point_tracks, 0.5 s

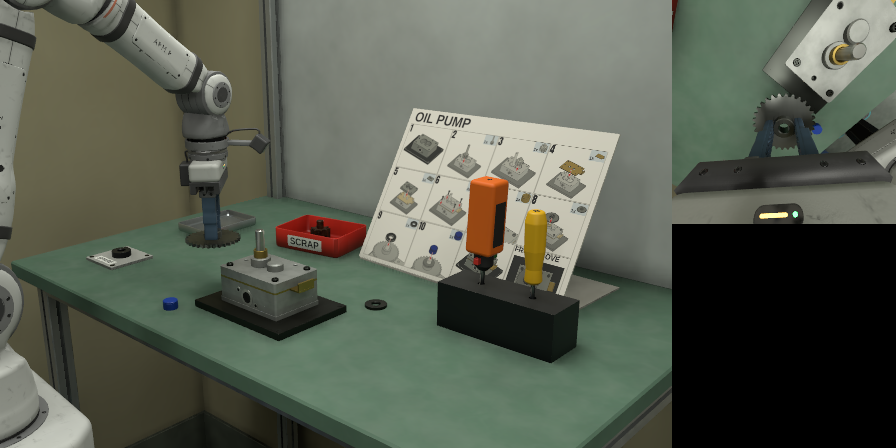R -203 8 1318, 2 96 29, 2 29 -96, 29. Camera 491, -2 -96 -29
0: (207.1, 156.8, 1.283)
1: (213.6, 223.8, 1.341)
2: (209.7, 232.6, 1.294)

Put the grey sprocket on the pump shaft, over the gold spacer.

0: (244.1, 128.4, 1.211)
1: (248.6, 203.0, 1.255)
2: (247.4, 206.5, 1.235)
